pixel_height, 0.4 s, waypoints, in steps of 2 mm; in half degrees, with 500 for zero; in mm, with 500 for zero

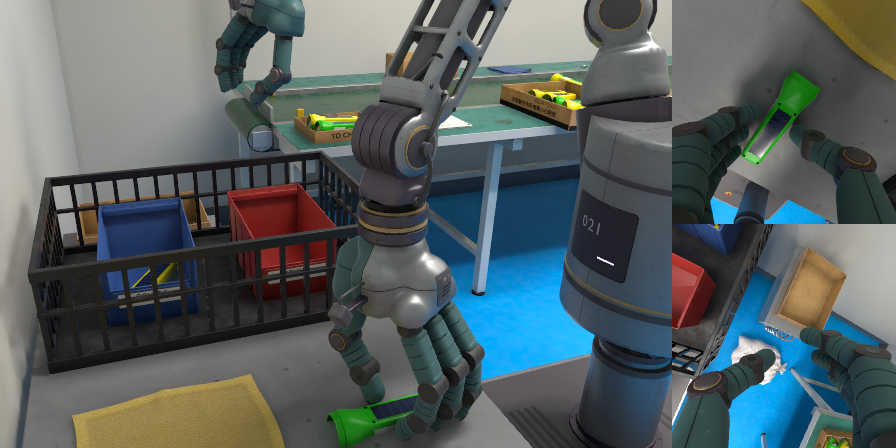R -187 288 1368, -35 94 3, -68 -27 68, 56, tips 0 -28 232, 37 36 235, 0 56 235, -37 86 235. L 78 547 667, 3 100 -3, -81 4 59, 65, tips 0 23 232, 37 -47 234, 0 -70 234, -37 -86 235. Camera 1318, 0 41 91, 100 -1 0

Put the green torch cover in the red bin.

R249087515500500500500t500500500i500500501m500500500r500500500 L388395381500500502502t500502501i500499501m500500500r500500500
